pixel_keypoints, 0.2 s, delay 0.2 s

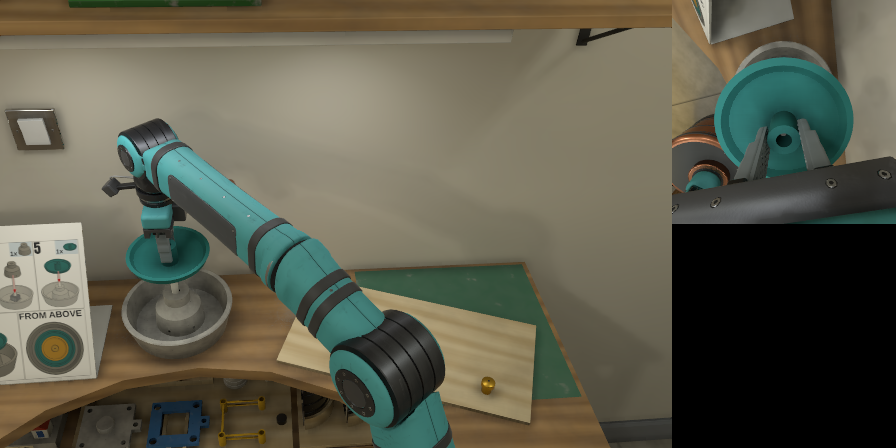R -318 47 1229, -3 77 64, -8 -64 77, 33. Camera 1034, 3 -77 -64

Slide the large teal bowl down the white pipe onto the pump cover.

R327495529335571538337560517
